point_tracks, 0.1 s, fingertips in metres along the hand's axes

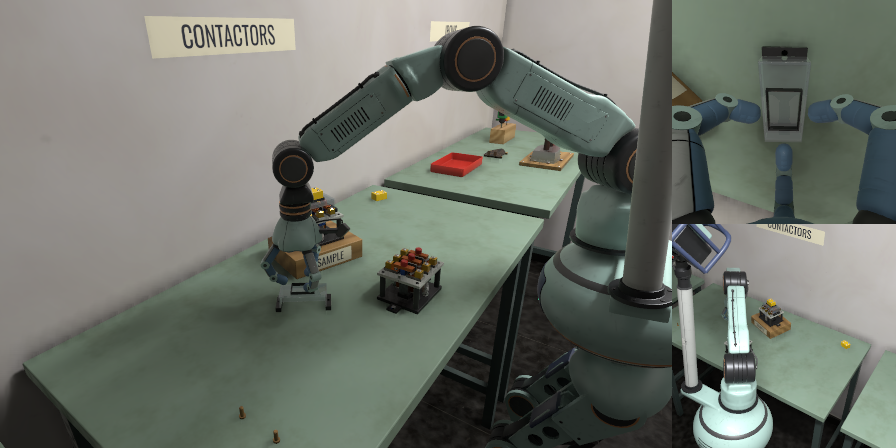R -73 120 863, 2 91 41, -47 37 -80, 49, tips 0 -32 133, 29 16 133, -28 16 133. Base. Camera 512, -3 -91 -41
0: (295.6, 228.4, 0.814)
1: (307.8, 273.8, 0.890)
2: (289.8, 290.0, 0.835)
3 thumb: (0.000, -0.032, 0.133)
4 index: (0.029, 0.016, 0.133)
5 middle: (-0.028, 0.016, 0.133)
base: (0.000, 0.000, 0.000)

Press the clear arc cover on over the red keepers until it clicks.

0: (296.3, 232.0, 0.818)
1: (308.7, 277.0, 0.894)
2: (290.2, 293.2, 0.839)
3 thumb: (0.000, -0.032, 0.134)
4 index: (0.029, 0.017, 0.133)
